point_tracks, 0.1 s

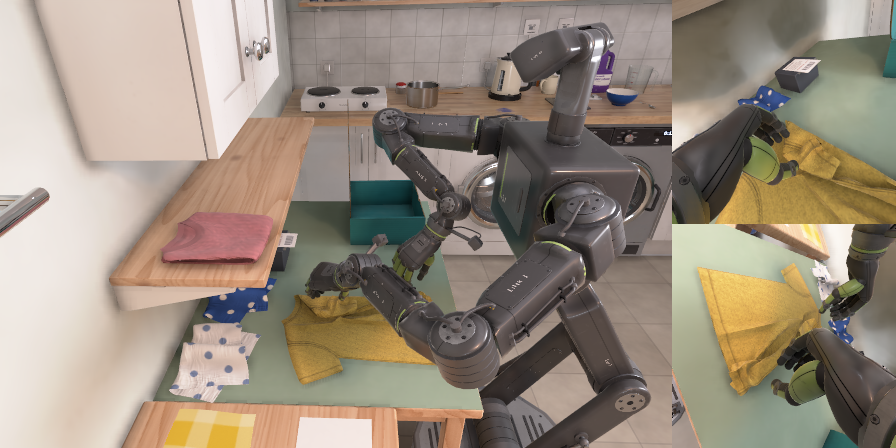R 204 144 1164, 2 70 71, -85 38 -36, 23, tips 15 28 124, 21 65 125, 4 67 125, -12 68 122, -28 69 109. L -8 166 1112, 7 64 77, 83 39 -40, 37, tips 15 -21 124, 21 -73 125, 4 -73 126, -12 -74 122, -27 -76 109. Base. Camera 1625, -3 -86 -51
0: (418.9, 247.8, 1.079)
1: (419.9, 275.1, 1.172)
2: (407.0, 282.2, 1.157)
3: (0.015, 0.028, 0.124)
4: (0.021, 0.065, 0.125)
5: (0.004, 0.067, 0.125)
6: (-0.012, 0.068, 0.122)
7: (-0.028, 0.069, 0.109)
10: (327.6, 262.6, 1.020)
11: (341.3, 295.4, 1.101)
12: (322.3, 285.0, 1.123)
13: (0.015, -0.021, 0.124)
14: (0.021, -0.073, 0.125)
15: (0.004, -0.073, 0.126)
16: (-0.012, -0.074, 0.122)
17: (-0.027, -0.076, 0.109)
base: (0.000, 0.000, 0.000)

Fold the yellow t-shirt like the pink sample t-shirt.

0: (419.7, 247.0, 1.083)
1: (420.8, 274.8, 1.175)
2: (408.7, 283.4, 1.155)
3: (0.015, 0.027, 0.124)
4: (0.021, 0.067, 0.125)
10: (331.6, 259.3, 1.030)
11: (343.4, 295.4, 1.103)
12: (326.5, 283.0, 1.132)
14: (0.021, -0.073, 0.126)
